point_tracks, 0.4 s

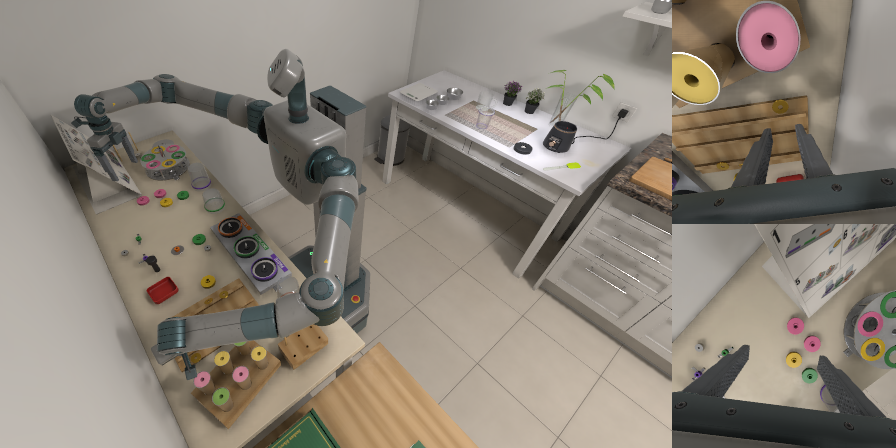R -822 -216 1359, 0 69 72, 22 -71 67, 108. L -428 353 1010, -26 40 88, -78 45 -44, 37. Base. Camera 1048, 0 -69 -72
0: (109.0, 141.0, 1.272)
1: (112.6, 177.7, 1.316)
2: (133.3, 157.9, 1.402)
10: (181.7, 341.2, 0.904)
11: (177.1, 351.5, 0.997)
12: (196.2, 339.5, 1.022)
base: (0.000, 0.000, 0.000)

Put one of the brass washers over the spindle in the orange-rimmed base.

0: (109.0, 141.0, 1.272)
1: (112.6, 177.7, 1.316)
2: (133.3, 158.0, 1.402)
10: (180.3, 337.3, 0.932)
11: (181.5, 357.4, 1.015)
12: (200.1, 345.4, 1.039)
